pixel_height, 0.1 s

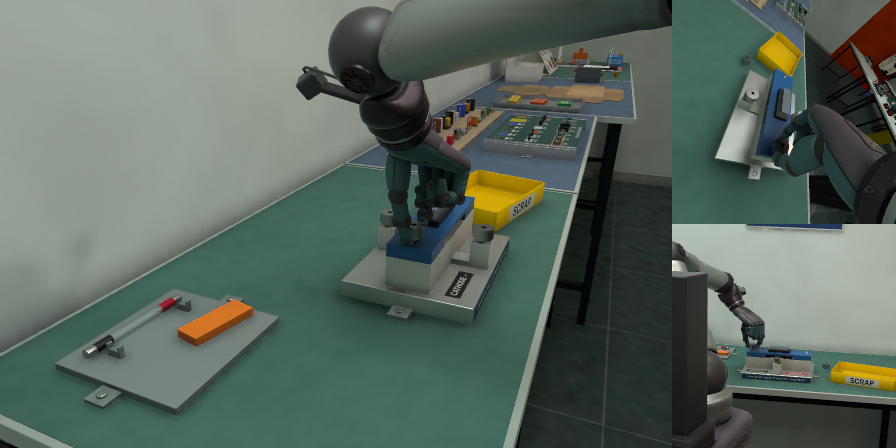R 94 244 618, 0 100 0, 65 0 76, 9, tips 15 29 124, 16 64 125, 7 43 70, -10 40 62, -21 40 56. Camera 346, 0 36 93, 100 0 0

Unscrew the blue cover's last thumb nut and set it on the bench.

R413225102500485500491t502520493i502482493m500500497r500500497l500500498
